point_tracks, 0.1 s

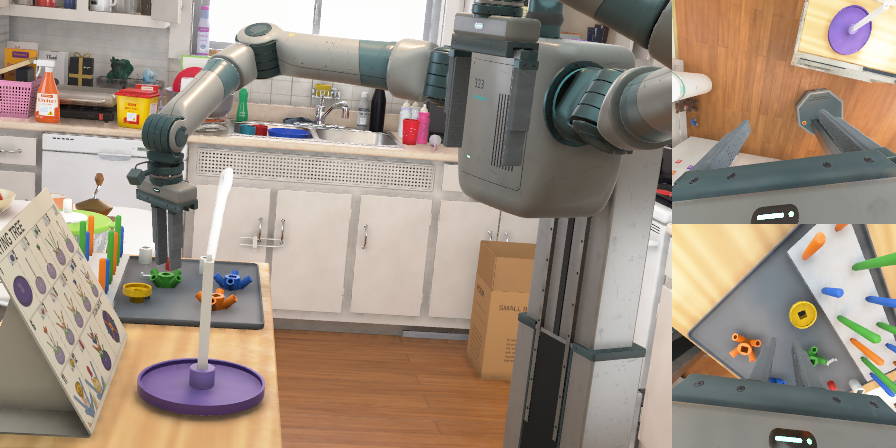R -332 72 2042, -3 94 35, -76 -25 61, 30. L 187 -99 1324, -8 97 22, -42 -23 88, 128. Camera 1519, 9 -97 -22
0: (165.8, 201.9, 2.001)
1: (175.7, 262.6, 2.027)
2: (159.1, 255.9, 2.057)
10: (491.4, 51.5, 1.298)
11: (450.6, 136.6, 1.389)
12: (513.2, 156.0, 1.259)

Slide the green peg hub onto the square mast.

0: (151.6, 203.2, 2.052)
1: (167.7, 260.1, 2.088)
2: (150.3, 254.6, 2.115)
10: (491.6, 51.5, 1.298)
11: (450.7, 136.6, 1.389)
12: (513.3, 156.1, 1.259)
